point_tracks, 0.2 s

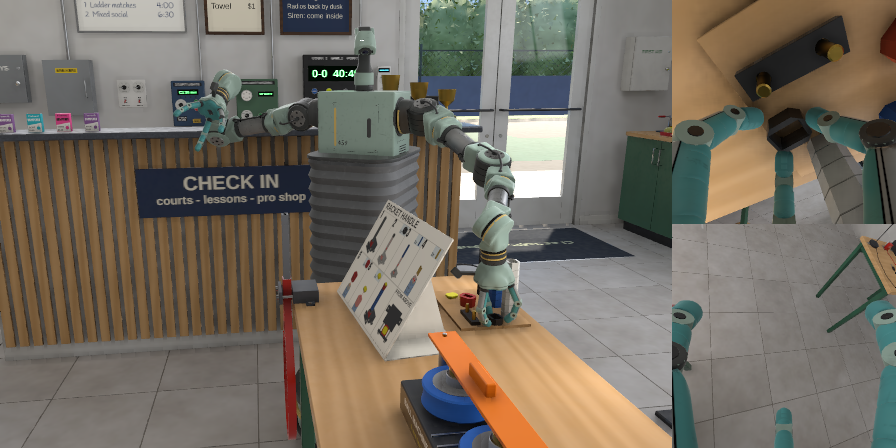R -428 -293 1779, -26 76 -59, -92 -2 38, 142, tips 0 -82 147, 71 41 147, -71 41 147. L 391 228 1404, 11 94 33, -20 -31 93, 43, tips 0 30 146, 25 -14 146, -25 -14 146. Base. Camera 598, -1 -97 -25
0: (212.7, 104.7, 1.850)
1: (219.7, 128.0, 1.748)
2: (176.6, 130.4, 1.810)
3: (0.000, -0.082, 0.147)
4: (0.071, 0.041, 0.147)
5: (-0.071, 0.041, 0.147)
10: (492.9, 271.0, 1.364)
11: (488.0, 309.7, 1.433)
12: (499.7, 321.3, 1.375)
13: (0.000, 0.030, 0.146)
14: (0.025, -0.014, 0.146)
15: (-0.025, -0.014, 0.146)
base: (0.000, 0.000, 0.000)

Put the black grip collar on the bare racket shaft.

0: (212.8, 104.7, 1.850)
1: (219.8, 128.0, 1.748)
2: (176.6, 130.4, 1.810)
10: (493.9, 271.5, 1.361)
11: (488.0, 310.8, 1.428)
12: (499.6, 322.4, 1.369)
